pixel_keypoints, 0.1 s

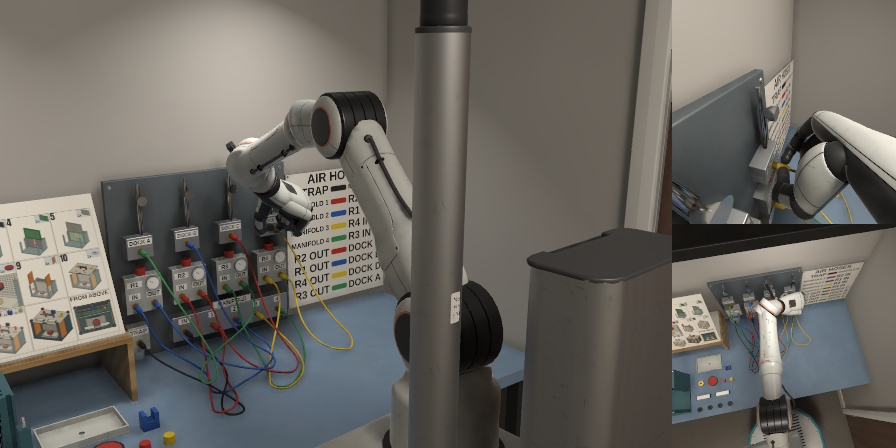R -150 19 1676, -29 71 65, 84 -14 53, 0, tips 24 52 155, 26 80 158, 9 64 89, -14 61 80, -31 60 73. Base. Camera 689, -1 -97 -25

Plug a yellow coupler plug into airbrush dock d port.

R450457500434512499443509501t500495500i500505500m500499501r499500500l500500501 B500500500
